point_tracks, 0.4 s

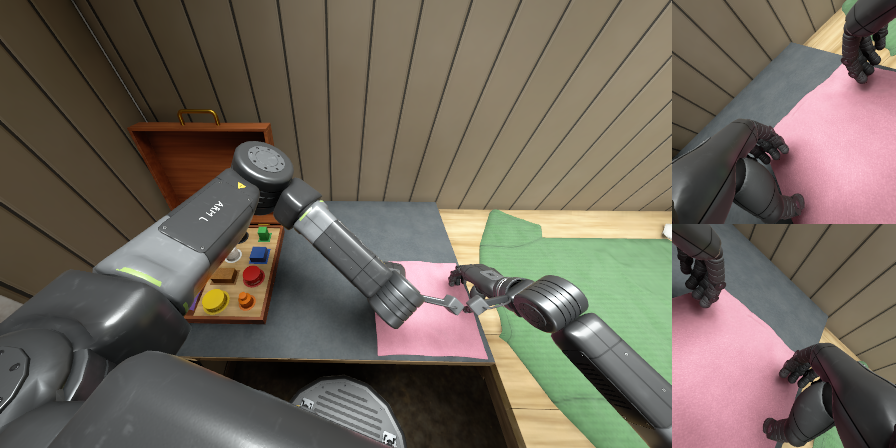R 314 179 599, -2 66 76, -12 -75 65, 54, tips 15 12 125, 21 81 126, 4 82 125, -12 82 121, -27 84 109. L 138 175 603, 3 66 75, -19 74 -64, 54, tips 15 -12 124, 21 -81 126, 4 -81 126, -12 -82 122, -28 -83 110. Base. Head 18 48. Camera 1432, -1 -66 -75
0: (482.6, 269.8, 0.508)
1: (466.6, 308.3, 0.575)
2: (452.9, 280.5, 0.623)
3: (0.015, 0.012, 0.125)
4: (0.021, 0.081, 0.126)
5: (0.004, 0.082, 0.125)
6: (-0.012, 0.082, 0.121)
7: (-0.027, 0.084, 0.109)
10: (397.5, 267.7, 0.512)
11: (388.7, 306.0, 0.579)
12: (390.0, 279.0, 0.626)
13: (0.015, -0.012, 0.124)
14: (0.021, -0.081, 0.126)
15: (0.004, -0.081, 0.126)
16: (-0.012, -0.082, 0.122)
17: (-0.028, -0.083, 0.110)
base: (0.000, 0.000, 0.000)
head: (0.316, 0.839)

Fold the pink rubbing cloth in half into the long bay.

0: (479.3, 273.7, 0.521)
1: (463.9, 310.9, 0.588)
2: (450.8, 283.5, 0.636)
6: (-0.012, 0.081, 0.121)
7: (-0.028, 0.083, 0.109)
10: (395.9, 271.6, 0.526)
11: (387.6, 308.5, 0.593)
12: (388.9, 282.0, 0.640)
13: (0.015, -0.013, 0.124)
15: (0.004, -0.081, 0.125)
17: (-0.027, -0.083, 0.110)
